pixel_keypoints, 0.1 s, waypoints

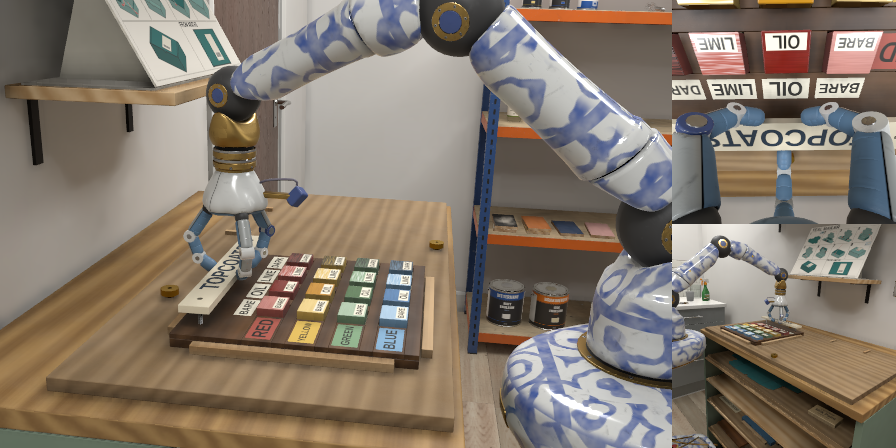R -145 66 1007, -3 96 28, -63 20 -75, 48, tips 0 -31 136, 26 13 136, -31 18 137. Base. Camera 418, 3 -96 -28

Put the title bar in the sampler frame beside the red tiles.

R399448500412562495386575506t500502499i496501499m509495497 B500500500
